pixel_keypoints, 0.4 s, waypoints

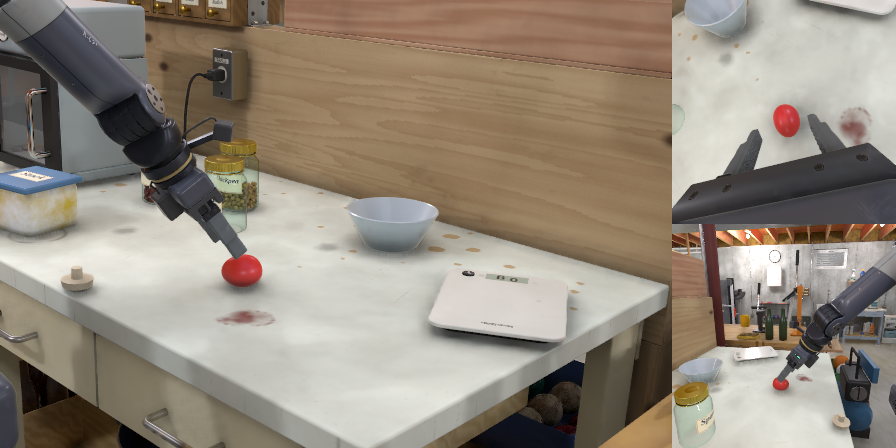R -152 22 1242, 47 73 49, 47 26 -84, 68. Camera 455, 4 -96 -29

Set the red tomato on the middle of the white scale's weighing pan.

R343428501381513499403539502
